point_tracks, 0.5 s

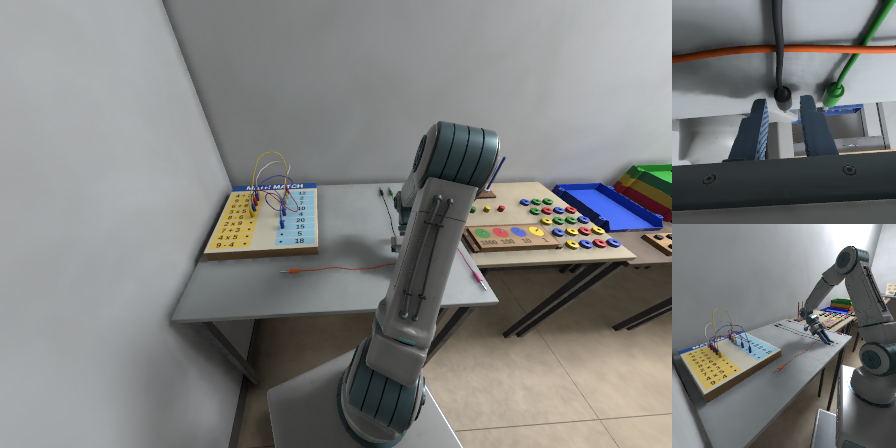R 230 155 663, 5 100 -9, 100 -5 4, 26. Base. Head -23 43. Camera 587, 0 -73 -68
0: (409.7, 234.8, 0.673)
1: (405.1, 275.8, 0.662)
2: (420.5, 274.9, 0.664)
base: (0.000, 0.000, 0.000)
head: (-0.406, 0.749)

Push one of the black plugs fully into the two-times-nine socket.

0: (409.3, 236.0, 0.677)
1: (409.1, 276.5, 0.666)
2: (415.7, 276.1, 0.667)
